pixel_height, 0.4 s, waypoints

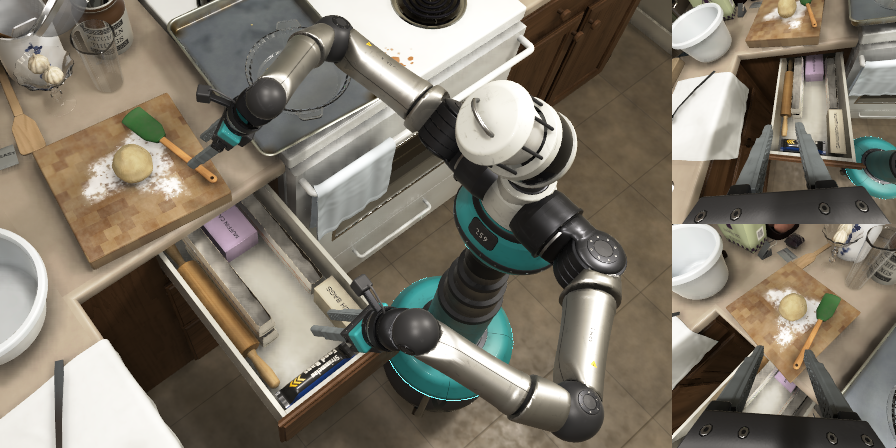R -214 1192 791, -59 80 7, 25 10 96, 59. L 30 1204 447, -56 76 33, 65 16 74, 33. Camera 1585, 3 88 47, 100 -4 0

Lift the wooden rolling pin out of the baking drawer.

R220163438496466507513 L306322313469500510500
